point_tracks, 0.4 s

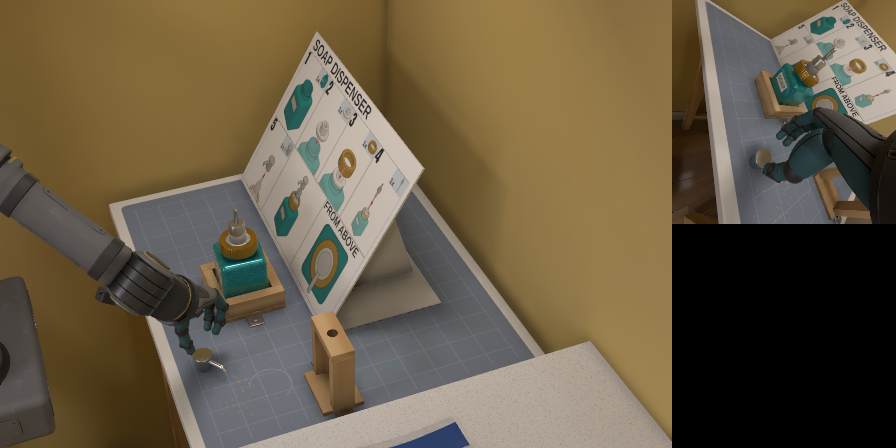R -188 157 1421, 1 78 63, 53 -54 66, 35, tips 12 15 104, 20 63 105, 5 63 105. Base. Camera 1069, -1 -78 -63
0: (191.4, 271.1, 1.345)
1: (187.7, 347.8, 1.402)
2: (212.1, 323.5, 1.439)
3: (0.012, 0.015, 0.104)
4: (0.020, 0.063, 0.105)
5: (0.005, 0.063, 0.105)
base: (0.000, 0.000, 0.000)

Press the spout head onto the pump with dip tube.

0: (191.9, 280.7, 1.354)
1: (188.4, 356.8, 1.410)
2: (212.4, 332.1, 1.447)
